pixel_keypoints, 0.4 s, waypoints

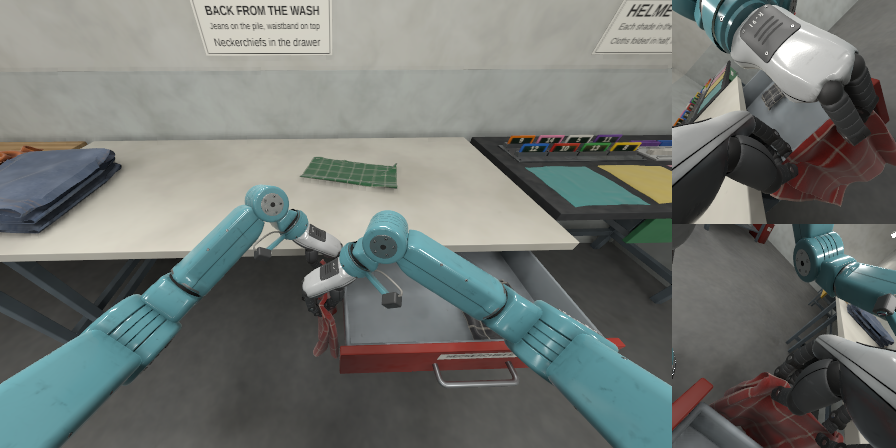R -24 175 490, 0 74 67, -100 2 -2, 0, tips 15 44 122, 25 54 125, 4 54 124. L -26 113 559, 0 74 67, -100 2 -2, 0, tips 17 -42 122, 22 -57 125, 3 -56 124. Base. Head 0 42. Camera 1276, 0 -74 -67

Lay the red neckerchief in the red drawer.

R485572500492623500483623500t503524488i494483492m501492496 L487516501484569501493568501t502477489i498516493m501506497 B500479500 E500501
